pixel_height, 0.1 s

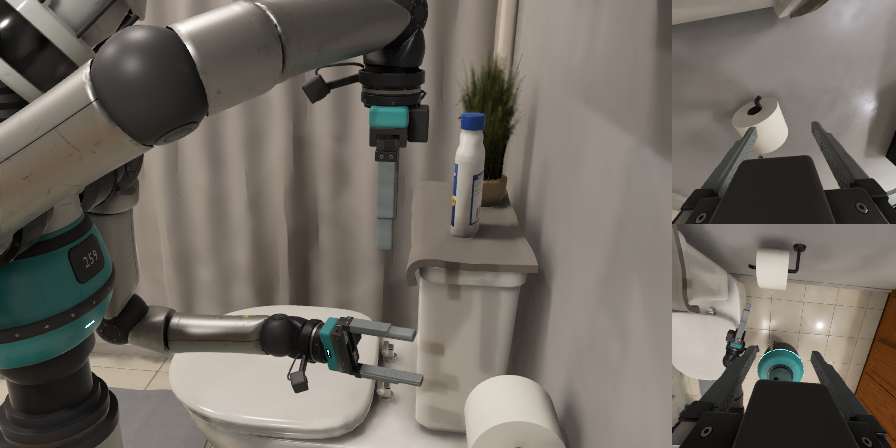R 58 242 655, 0 100 0, -13 0 -99, 80. L 111 500 781, 89 -9 -44, -19 -96 -18, 80. Camera 742, 0 35 94, 100 0 0

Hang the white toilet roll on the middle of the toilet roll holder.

done
